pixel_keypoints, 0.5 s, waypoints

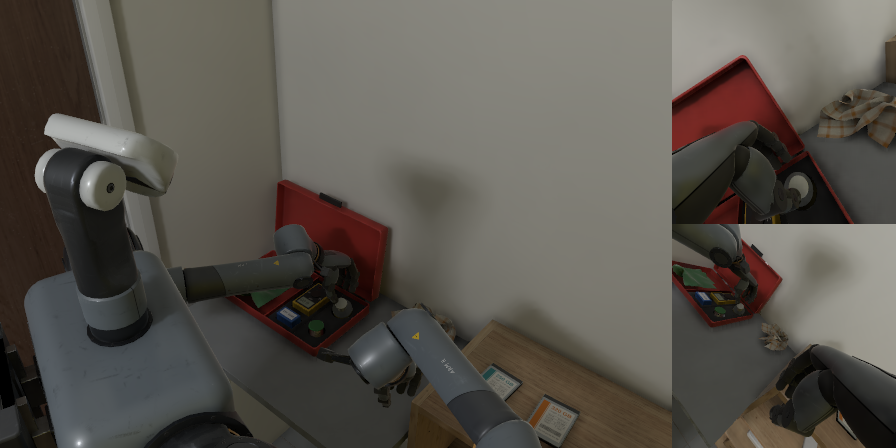R 95 291 1092, 1 82 57, 45 -51 73, 20, tips 17 28 124, 25 66 125, 6 65 125, -14 65 121. L 15 160 1487, 14 83 53, -65 48 -58, 36, tips 17 -20 123, 26 -73 125, 6 -73 124, -15 -73 121. Base. Camera 1855, 0 -82 -57

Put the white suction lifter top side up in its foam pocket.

R556675500548763498559734502t500500500i500500500m500500500r500500500 L500545475502617475514598476t500498500i500502500m500501500r500503500 B500500500
